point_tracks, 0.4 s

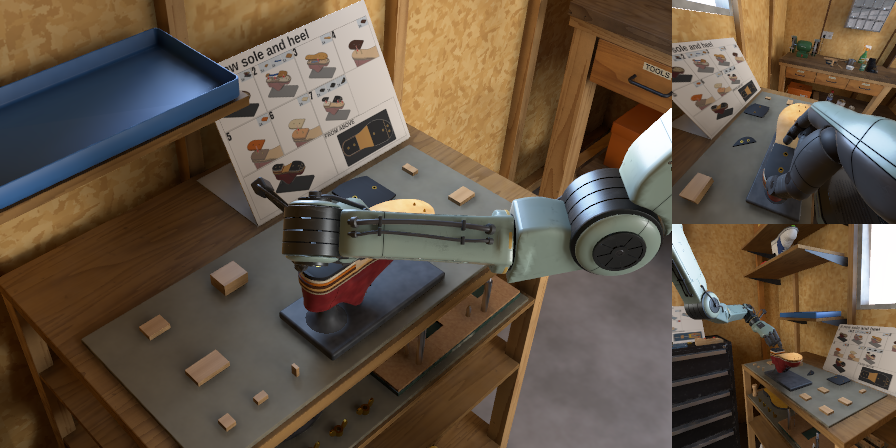R -18 39 1223, -31 43 85, 74 -44 50, 41, tips 19 15 149, 19 97 150, 8 53 89, -13 49 80. Camera 1808, 1 -75 -66
0: (348.9, 213.7, 1.121)
1: (307.5, 258.7, 1.208)
2: (337.9, 240.1, 1.238)
3: (0.019, 0.015, 0.149)
4: (0.019, 0.097, 0.150)
5: (0.008, 0.053, 0.089)
6: (-0.013, 0.049, 0.080)

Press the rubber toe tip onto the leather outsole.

0: (347.8, 196.3, 1.120)
1: (308.9, 243.1, 1.206)
2: (334.1, 226.7, 1.233)
3: (0.019, 0.022, 0.149)
4: (0.019, 0.090, 0.150)
5: (0.007, 0.053, 0.089)
